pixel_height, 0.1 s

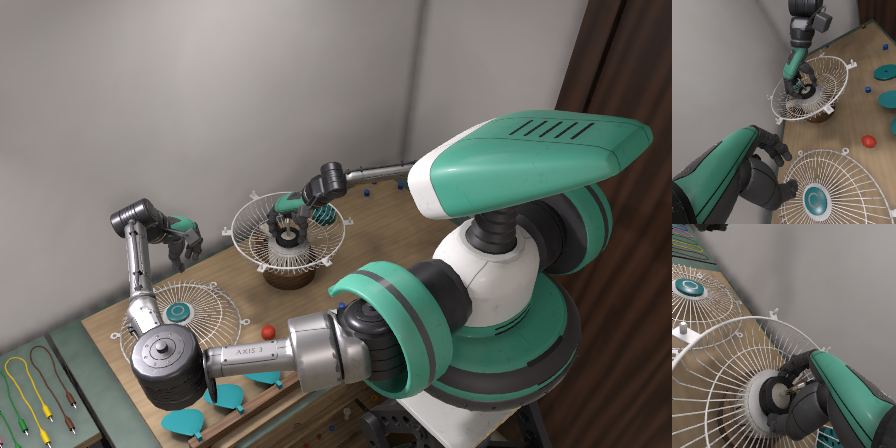R -77 1018 1095, -1 100 -1, -90 -1 44, 49, tips 14 15 124, 25 78 126, 6 80 126, -10 40 61, -21 39 55. L -279 926 909, 0 100 -1, -35 -1 -94, 26, tips 15 -26 124, 24 -67 125, 6 -67 125, -10 -40 66, -21 -39 59. Base. Camera 1159, 2 67 75, 100 -4 0

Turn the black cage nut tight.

R287234140500550498486t503517497i499490499m500488497r500501498l500500498 L185259234500500500501t500500500m500500500r500500500l500500499 B500500500
